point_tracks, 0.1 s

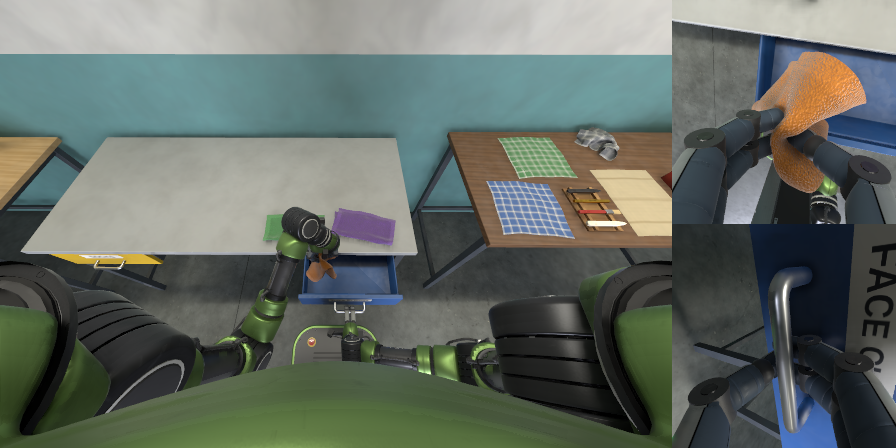R 54 353 923, 0 -48 88, 0 -88 -48, 0, tips 0 -2 143, 12 0 144, -12 0 144. L -51 111 758, -15 49 86, 99 4 16, 1, tips 0 10 144, 12 -8 146, -12 -9 146. Base. Head 0 60. Camera 1657, 0 -50 -87
0: (349.6, 335.3, 0.817)
1: (348.0, 310.3, 0.928)
2: (348.1, 306.9, 0.918)
3: (0.000, -0.002, 0.143)
4: (0.012, 0.000, 0.144)
5: (-0.012, 0.000, 0.144)
10: (323.8, 241.1, 0.655)
11: (323.0, 255.9, 0.760)
12: (316.8, 255.8, 0.757)
13: (0.000, 0.010, 0.144)
14: (0.012, -0.008, 0.146)
15: (-0.012, -0.009, 0.146)
base: (0.000, 0.000, 0.000)
head: (-0.001, 1.047)

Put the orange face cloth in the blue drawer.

0: (349.8, 341.4, 0.800)
1: (348.0, 316.6, 0.913)
2: (348.1, 313.0, 0.905)
3: (0.000, 0.024, 0.124)
4: (0.012, -0.018, 0.133)
5: (-0.012, -0.019, 0.132)
10: (323.3, 244.7, 0.655)
11: (321.0, 259.2, 0.759)
12: (315.1, 258.9, 0.755)
13: (0.000, -0.021, 0.125)
14: (0.012, 0.018, 0.132)
15: (-0.012, 0.016, 0.133)
